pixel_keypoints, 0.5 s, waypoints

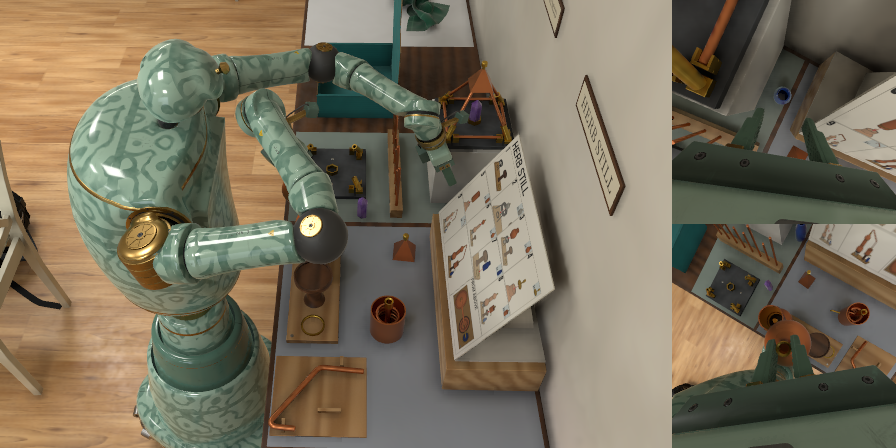R -75 -121 1474, 31 40 86, 66 56 -50, 19. L 273 -128 1716, 39 55 74, 20 73 -65, 54. Base. Camera 1400, -1 -66 -76

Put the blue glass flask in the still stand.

R437357510456396506462403513 L596374500 B500500500
